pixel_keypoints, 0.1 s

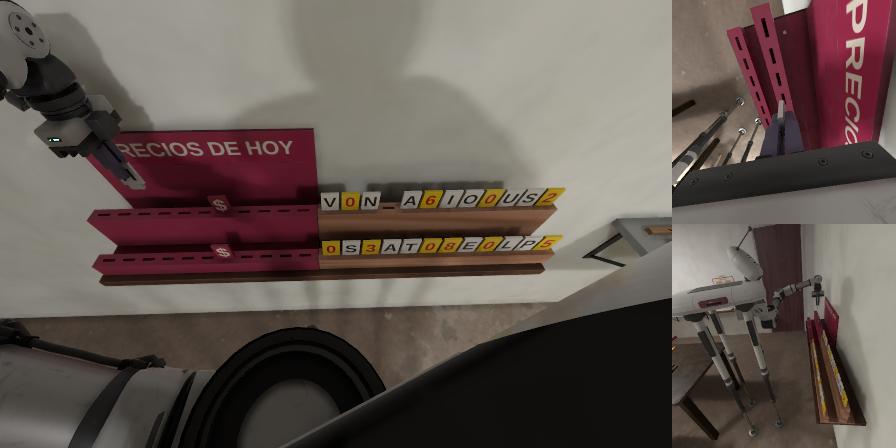R -417 -105 495, 2 61 79, -2 -79 61, 5. Base. Head -23 52. Camera 1429, 0 -61 -79

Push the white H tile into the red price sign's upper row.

R203335506258426509263417501 B500500500 E500500
